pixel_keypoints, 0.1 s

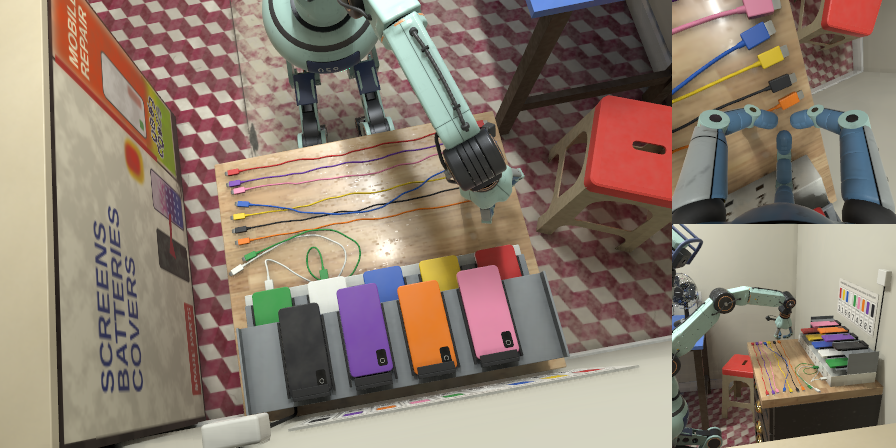R 301 -59 1052, 37 15 92, 74 55 -39, 16, tips 0 -16 132, 14 8 133, -14 8 132. Base. Camera 1054, -7 -28 -96

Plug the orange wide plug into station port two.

R646433508647448506660460509t500500500i500500500m500500500 B500500500
